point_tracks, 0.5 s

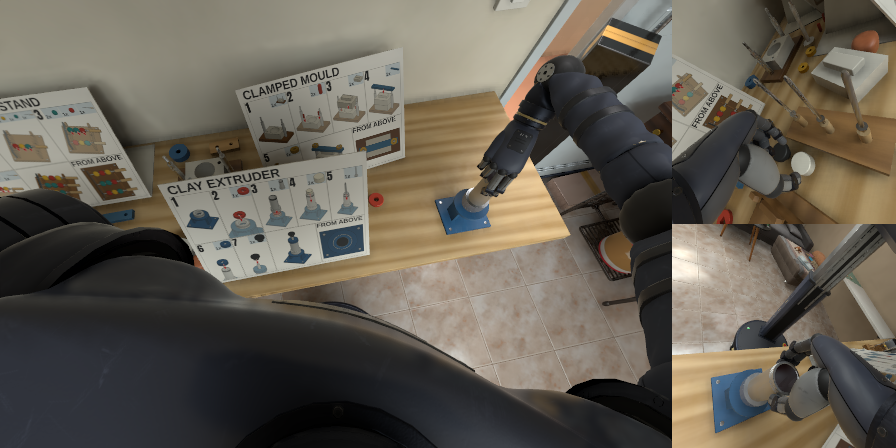R 362 -99 662, 0 38 93, -50 80 -33, 39, tips 14 20 124, 24 74 126, 7 74 125, -10 40 61, -21 39 55. L -612 88 712, 0 37 93, -49 81 -32, 28, tips 15 -17 125, 15 -76 126, 6 -43 75, -10 -40 66, -21 -39 59. Base. Head 18 68. Camera 759, 0 -37 -93
0: (523.9, 148.0, 0.551)
1: (496.3, 170.8, 0.671)
2: (488.1, 189.9, 0.652)
3: (0.014, 0.020, 0.124)
4: (0.024, 0.074, 0.126)
5: (0.007, 0.074, 0.125)
6: (-0.010, 0.040, 0.061)
7: (-0.021, 0.039, 0.055)
10: (42.4, 243.9, 0.601)
11: (80.7, 266.8, 0.705)
12: (95.7, 250.3, 0.720)
13: (0.015, -0.017, 0.125)
14: (0.015, -0.076, 0.126)
15: (0.006, -0.043, 0.075)
16: (-0.010, -0.040, 0.066)
17: (-0.021, -0.039, 0.059)
base: (0.000, 0.000, 0.000)
head: (0.315, 1.187)

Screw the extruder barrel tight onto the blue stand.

0: (524.2, 148.0, 0.551)
1: (501.5, 179.7, 0.663)
2: (482.8, 180.6, 0.662)
3: (0.017, 0.043, 0.118)
4: (0.023, 0.062, 0.123)
5: (0.006, 0.062, 0.122)
6: (-0.010, 0.041, 0.058)
7: (-0.021, 0.040, 0.052)
10: (42.5, 243.8, 0.601)
11: (80.8, 266.8, 0.705)
12: (95.8, 250.2, 0.720)
13: (0.015, -0.016, 0.125)
14: (0.015, -0.077, 0.126)
15: (0.006, -0.044, 0.075)
17: (-0.022, -0.039, 0.060)
base: (0.000, 0.000, 0.001)
